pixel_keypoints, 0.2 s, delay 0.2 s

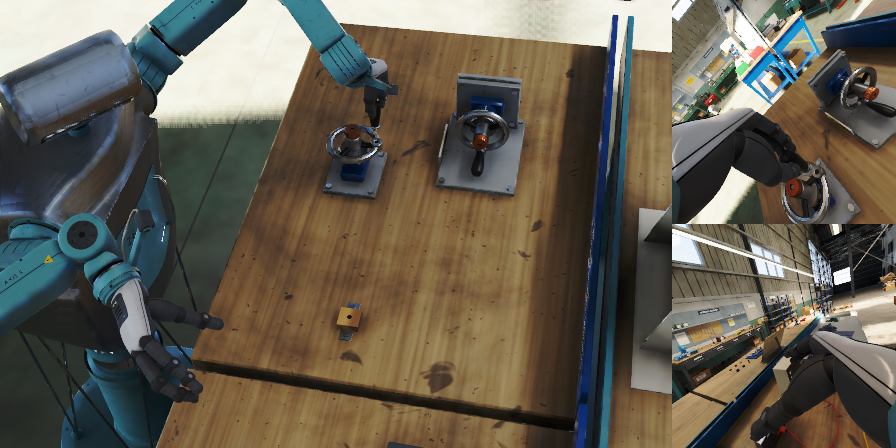R -170 169 1290, 88 45 19, -15 62 -77, 96, tips 15 -12 123, 21 106 124, 4 106 125. L 75 -229 1937, 7 66 75, -29 73 -61, 16, tips 15 -29 125, 25 -60 126, 6 -62 125. Base. Camera 1507, -7 -66 -75

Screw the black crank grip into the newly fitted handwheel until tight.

R283634500 L536260508537338509540326505t503480494i497512496m499509497
